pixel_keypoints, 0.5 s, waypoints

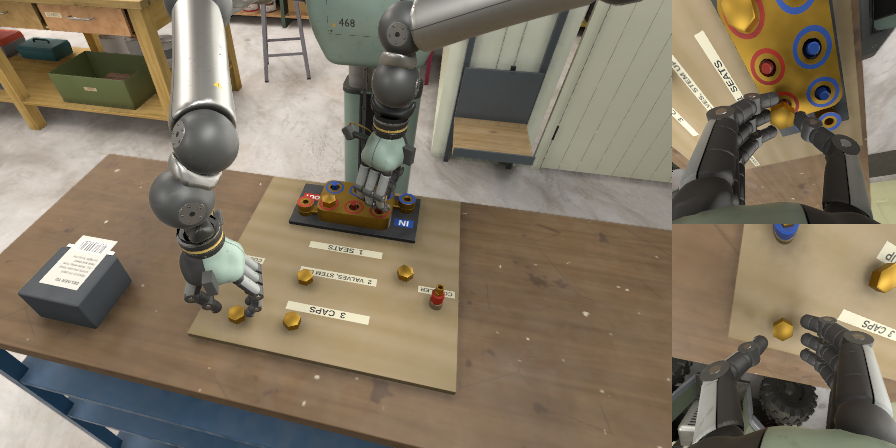R -173 129 657, 7 69 72, 98 -19 9, 38, tips 0 -28 145, 23 27 147, 0 27 146, -23 27 146. L 90 -55 789, -2 73 68, 64 -51 57, 23, tips 0 19 145, 23 -15 145, 0 -21 147, -23 -15 145. Base. Camera 618, -2 -70 -71

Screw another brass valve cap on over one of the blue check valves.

R376555519378625518416616515t500500500i500500500m500500500r500499500 L550387511548458505540468516t500494498i500499500m500508498r500499500 B500500500
